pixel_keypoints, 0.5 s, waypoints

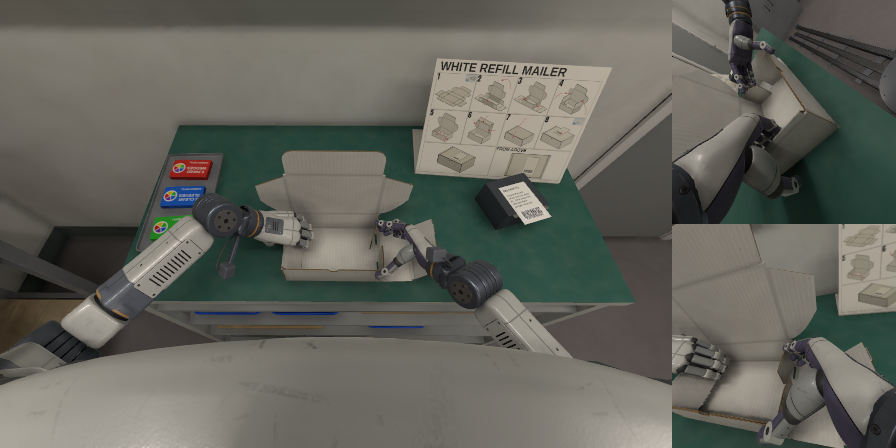R 103 56 682, -77 23 60, 14 -86 50, 96, tips 15 -21 118, 28 110 123, 4 104 126, -12 100 122, -28 100 104. L -117 46 729, 0 24 97, -100 -1 1, 57, tips 15 -11 124, 21 -83 126, 4 -83 126, -12 -83 122, -28 -86 109. Base. Head 0 60. Camera 1486, 0 -50 -86

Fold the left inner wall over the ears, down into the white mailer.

R590519511541570506544505511t500501500i493495502m500500500r500501500l500500500 L444511502439526502466526502t500492500i500500500m500502499r500511500l500509500 B500500500
